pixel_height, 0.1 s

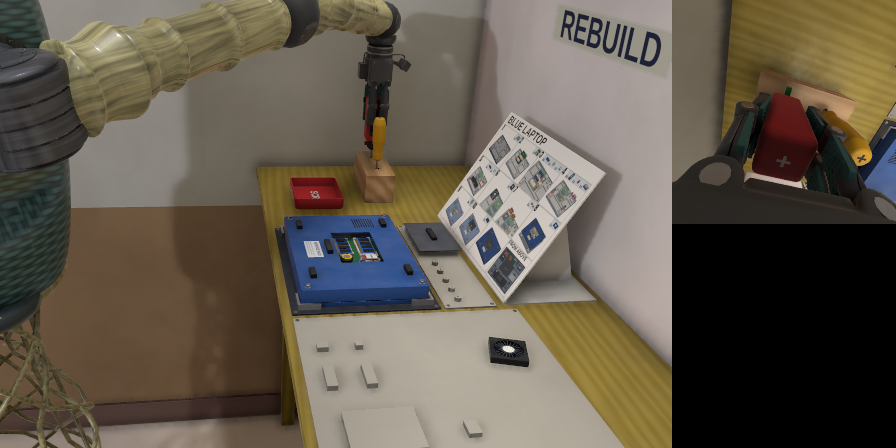R 120 432 1666, 0 100 -1, 13 -1 -99, 42. Camera 607, 2 40 92, 100 -5 0

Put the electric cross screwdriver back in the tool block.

R374115175500500500522
